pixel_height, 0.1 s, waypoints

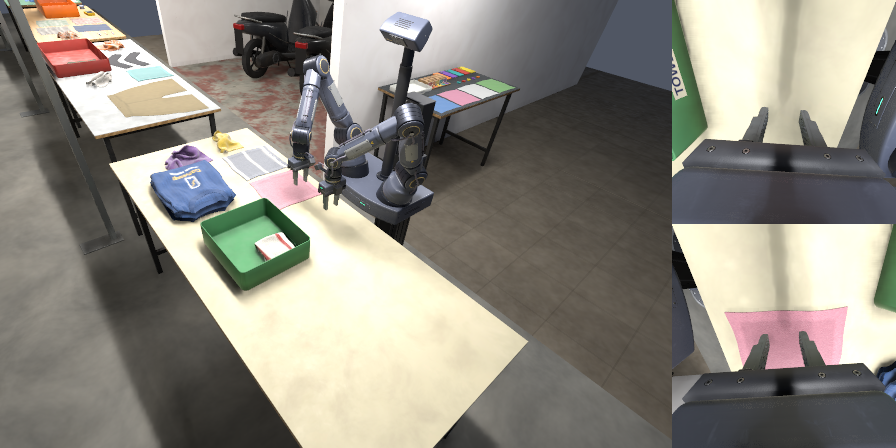R -91 935 1403, 0 100 0, -77 0 -64, 43. L 49 935 1236, 0 100 0, 76 0 64, 44. Base. Camera 1045, 5 64 76, 100 -8 0

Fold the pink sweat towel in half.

R300180110500500500500 L330204110500500500500 B500471500
